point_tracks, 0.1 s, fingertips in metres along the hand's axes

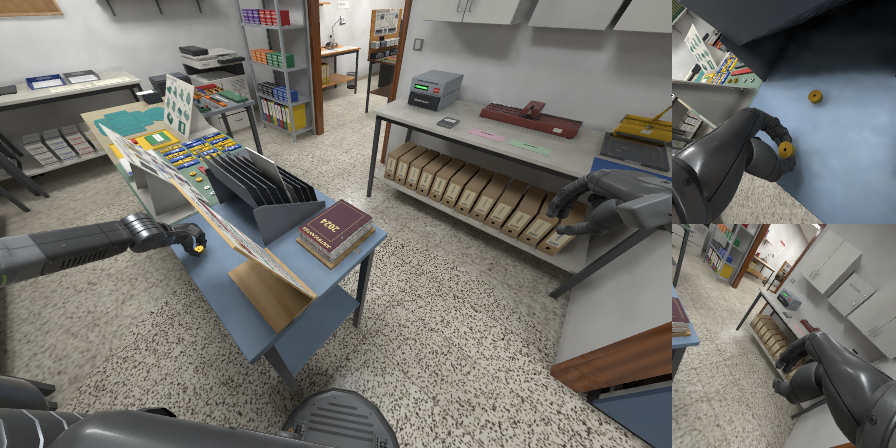R 375 -7 370, 6 43 90, 15 -90 41, 14, tips 15 32 124, 23 61 125, 6 62 126, -10 40 66, -22 39 59. L -445 83 728, 0 70 71, 11 71 -70, 20, tips 15 -29 124, 23 -64 125, 6 -65 125, -9 -40 61, -21 -39 55. Base. Head 8 45. Camera 600, 0 -70 -71
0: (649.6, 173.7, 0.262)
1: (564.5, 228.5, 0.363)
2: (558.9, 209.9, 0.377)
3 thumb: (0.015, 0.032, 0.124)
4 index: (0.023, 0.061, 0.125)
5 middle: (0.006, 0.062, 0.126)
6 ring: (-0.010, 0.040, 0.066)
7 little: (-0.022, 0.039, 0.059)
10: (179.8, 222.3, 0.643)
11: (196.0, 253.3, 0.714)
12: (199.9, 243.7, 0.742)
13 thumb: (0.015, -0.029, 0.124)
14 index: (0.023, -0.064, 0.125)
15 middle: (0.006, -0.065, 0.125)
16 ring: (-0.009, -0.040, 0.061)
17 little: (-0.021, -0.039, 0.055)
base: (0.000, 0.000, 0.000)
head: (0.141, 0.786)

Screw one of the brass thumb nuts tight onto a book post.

0: (650.3, 173.9, 0.261)
1: (564.9, 228.8, 0.363)
2: (559.2, 209.9, 0.377)
5 middle: (0.006, 0.062, 0.125)
7 little: (-0.021, 0.039, 0.059)
10: (170.9, 218.4, 0.611)
11: (189.5, 249.3, 0.687)
12: (192.3, 243.1, 0.705)
13 thumb: (0.015, -0.037, 0.122)
14 index: (0.023, -0.060, 0.124)
15 middle: (0.006, -0.060, 0.124)
16 ring: (-0.010, -0.040, 0.058)
17 little: (-0.021, -0.039, 0.053)
